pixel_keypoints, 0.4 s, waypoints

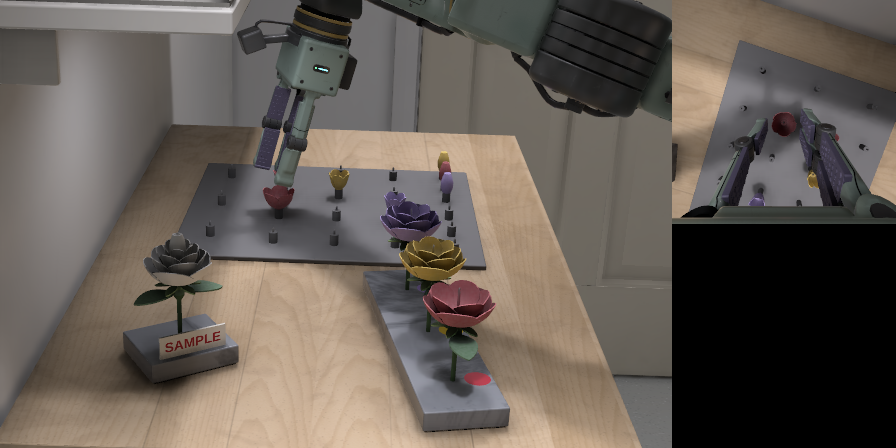R -61 -69 1257, -29 91 28, -27 -36 89, 41. Base. Camera 1327, 3 -93 -37

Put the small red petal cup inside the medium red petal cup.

R475284507 B500500500
